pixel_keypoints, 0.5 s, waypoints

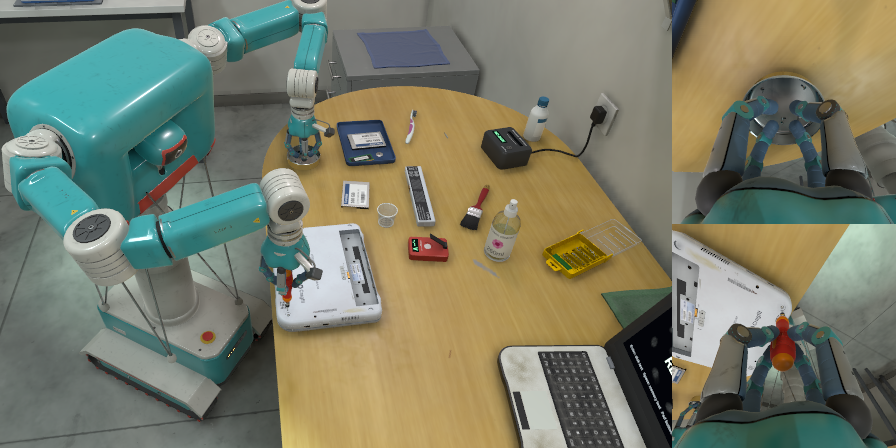R -94 107 1015, -5 71 70, -99 -13 5, 17, tips 0 -16 122, 14 0 122, 0 14 122, -16 0 122. L -89 -194 1491, -3 72 70, 16 69 -71, 22, tips 0 17 123, 18 0 123, 0 -18 123, -18 0 123. Base. Camera 1674, 3 -72 -69

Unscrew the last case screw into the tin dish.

R447520502452590498446579507t500524484i468508476m506463468r532509477 L466338500468399502466388498t500499500i500500500m500500500r500500500 B500500500
